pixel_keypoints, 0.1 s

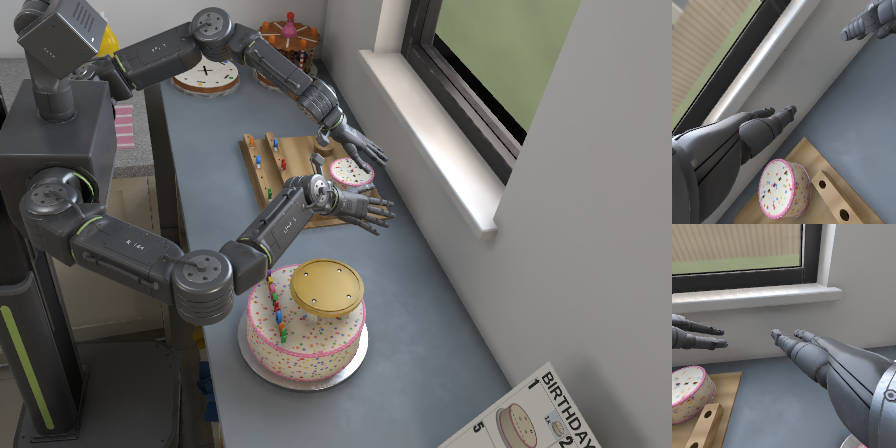R 36 -40 1308, -2 9 100, 99 17 1, 39, tips 58 73 73, 29 121 81, 5 129 86, -19 120 83, -41 102 72. L 31 -138 1414, -14 68 72, -98 2 -21, 39, tips 57 -74 73, 28 -119 83, 5 -130 85, -19 -123 80, -41 -101 73. Base. Camera 1909, 12 -74 -67

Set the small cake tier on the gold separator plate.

R518458512504461511525469511t500500500i499490510m500487512r501493507l502492508 L520346512501410506522409507t500500500i499506506m500509509r501509509l501505505 B500500500
